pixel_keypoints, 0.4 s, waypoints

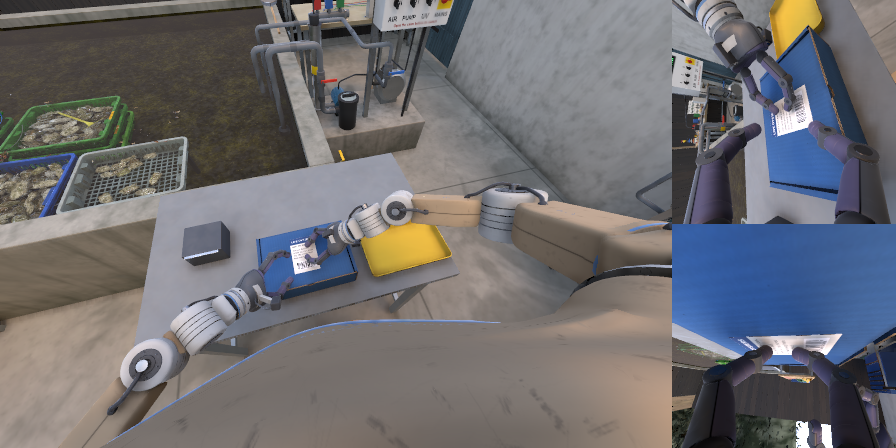R -82 81 680, -72 38 58, 6 87 -49, 22, tips 0 -21 146, 0 17 145. L -128 116 595, 48 -28 84, 5 96 29, 55, tips 0 37 146, 0 -35 147. Base. Camera 720, 0 -52 -85

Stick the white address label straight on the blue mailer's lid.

R503531482473542482473558489t500503499i500501500 L383599472428589475427546469t500502500i500497500 B500500500
